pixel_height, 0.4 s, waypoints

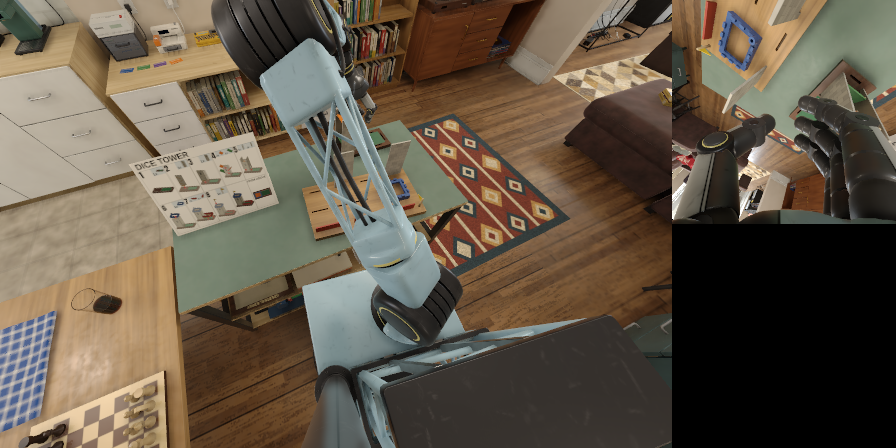R 100 567 787, 38 92 4, -73 28 62, 25, tips 0 -24 175, 30 27 177, 0 25 178, -30 27 177. Camera 844, 0 87 49, 100 0 0

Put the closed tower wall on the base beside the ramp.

R388126266517543534507t500495502i500500500m500502500r500500501
